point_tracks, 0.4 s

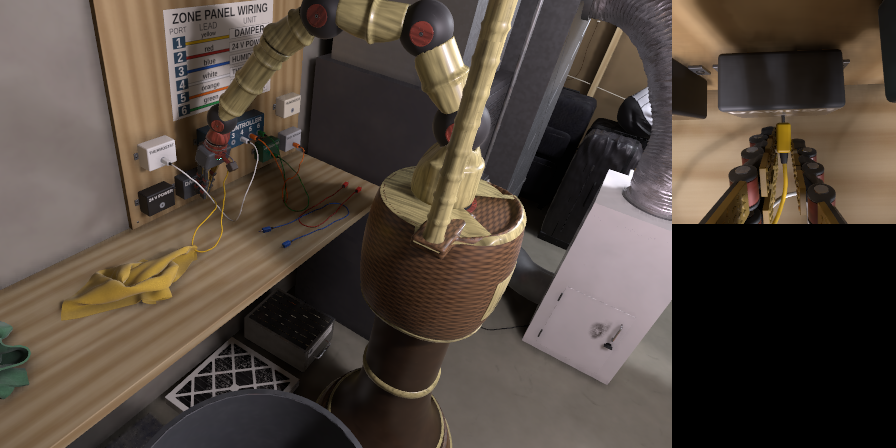R -415 -110 1436, -37 65 67, 56 -42 71, 13. Base. Camera 1738, 12 -81 -58
0: (210.4, 160.0, 1.355)
1: (199.3, 190.1, 1.424)
2: (207.2, 186.3, 1.447)
base: (0.000, 0.000, 0.000)

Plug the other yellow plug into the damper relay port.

0: (207.4, 158.3, 1.360)
1: (197.8, 187.4, 1.433)
2: (202.7, 185.1, 1.447)
